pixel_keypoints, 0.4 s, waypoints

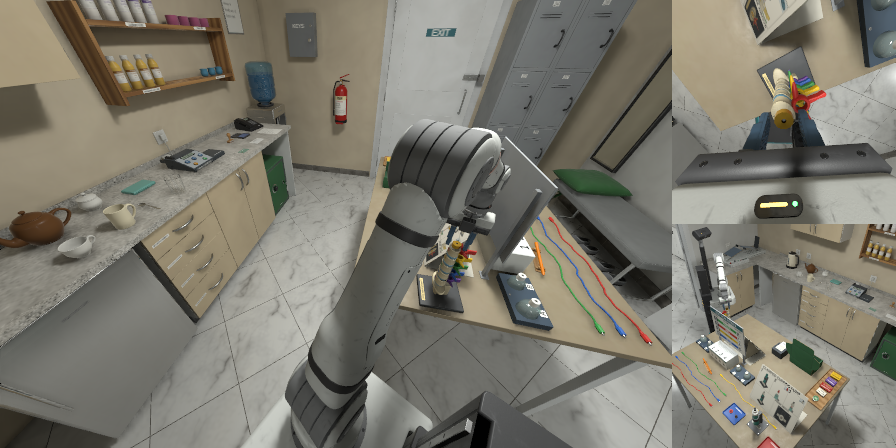R 371 58 685, 0 77 63, 85 34 -41, 38. Base. Head -52 39. Camera 743, 0 -77 -63

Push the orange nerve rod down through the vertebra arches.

R659400328628462349650469349 E499500
